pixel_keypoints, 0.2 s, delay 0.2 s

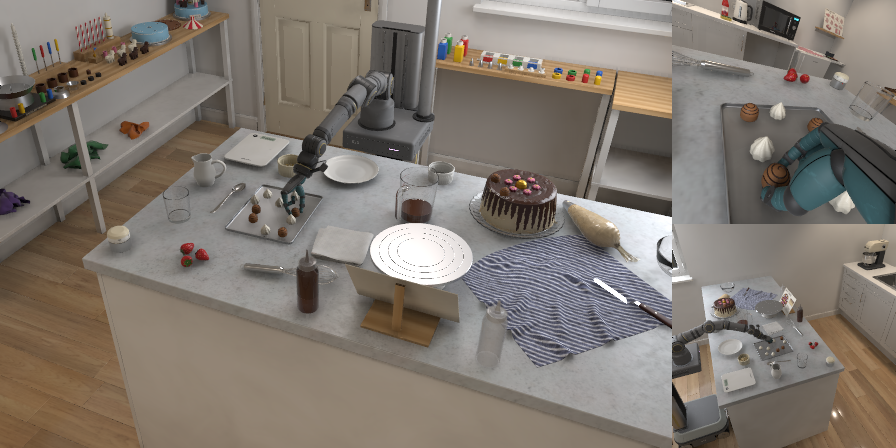R -129 -41 2068, 17 96 20, -90 23 -36, 12, tips 13 22 104, 13 57 105, 6 36 57. Base. Camera 1162, 1 -82 -57

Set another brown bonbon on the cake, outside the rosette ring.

R453402486463457486457460488t500506499i501493499m500501497 B500500500
